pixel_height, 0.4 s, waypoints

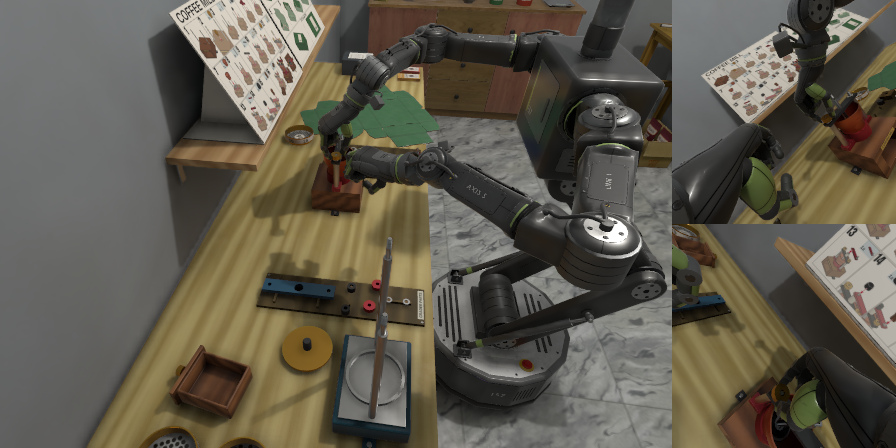R 0 575 932, 6 100 0, -98 6 -21, 9, tips 10 30 123, 16 64 125, 7 45 63, -10 43 56, -22 42 51. L 47 543 765, -40 87 30, 70 50 -52, 12, tips 17 -27 106, 18 -66 108, 6 -44 74, -10 -40 66, -22 -39 60. Base. Camera 760, 0 66 75, 100 0 0

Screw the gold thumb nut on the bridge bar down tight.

R335152187500535499491t513544476i509457475m500500500r500500500l501499501 L356180218500500500501i500500500m500500500r500500500l500500500 B500500500
